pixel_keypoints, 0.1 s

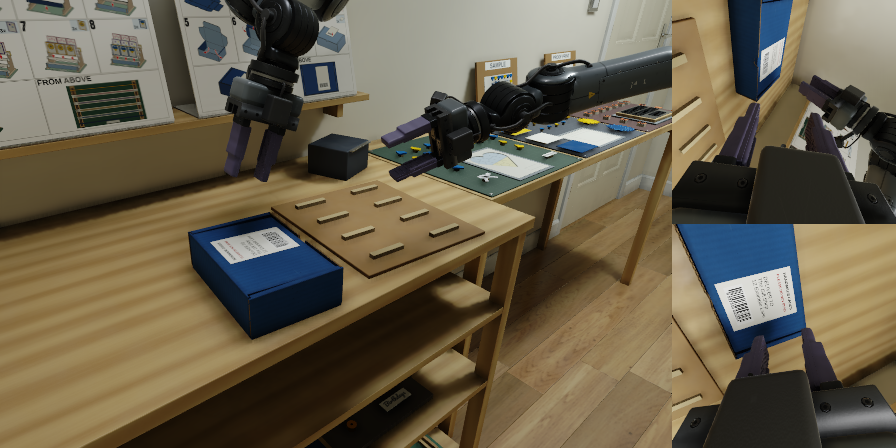R -130 -81 718, -30 92 23, -76 -9 -64, 39. L 94 -106 769, -90 41 -14, -26 -76 -59, 53. Base. Camera 423, 3 -90 -44

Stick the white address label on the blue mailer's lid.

R424276489425405500377390481 L623356500552366496562430502 B500500500
